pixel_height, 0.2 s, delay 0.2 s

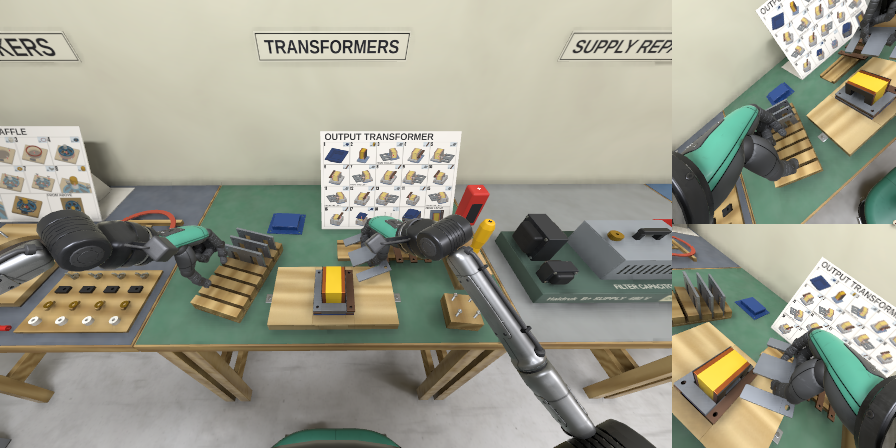R 74 448 366, -24 97 8, -28 -14 95, 20, tips 15 23 124, 15 70 125, 6 45 63, -10 43 56, -22 42 51. L -245 415 296, 17 98 -4, -26 1 -97, 26, tips 15 -18 125, 15 -75 126, 6 -43 74, -10 -40 66, -22 -39 60. Base. Head 0 42. Camera 584, 0 70 72, 100 0 0

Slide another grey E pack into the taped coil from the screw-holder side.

R369272096485524518485t502519495i502483495m500500500r500500500l501499501 L213269169500500500499t500500500i500500500m500500500r500500500l500500500 B500500500
